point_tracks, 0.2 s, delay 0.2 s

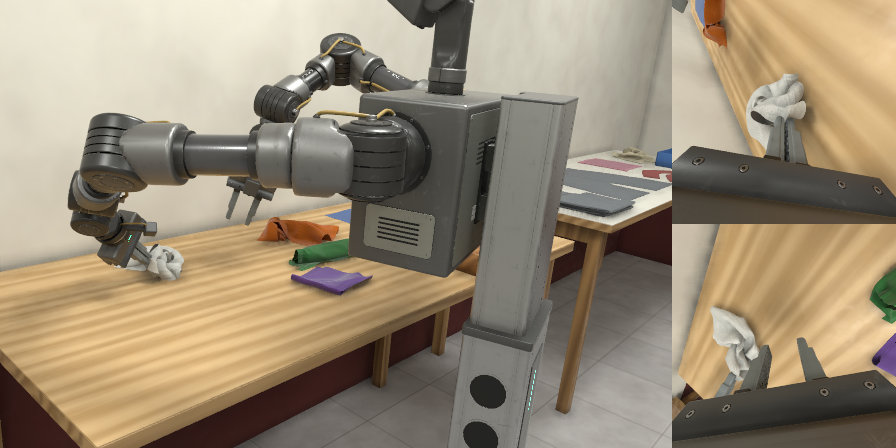R -233 -18 1478, -39 85 37, 92 32 23, 36. L -428 75 1375, 21 46 86, -29 87 -40, 2. Base. Camera 1346, 7 -96 -28
0: (255.1, 171.6, 1.434)
1: (226.8, 211.6, 1.472)
2: (249.2, 219.2, 1.484)
10: (115.4, 232.3, 1.272)
11: (141.2, 261.0, 1.371)
12: (145.3, 252.0, 1.379)
base: (0.000, 0.000, 0.000)

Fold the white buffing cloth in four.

0: (255.0, 171.6, 1.434)
1: (226.7, 211.6, 1.472)
2: (249.2, 219.2, 1.484)
10: (115.2, 231.8, 1.271)
11: (141.0, 260.6, 1.370)
12: (145.2, 251.4, 1.379)
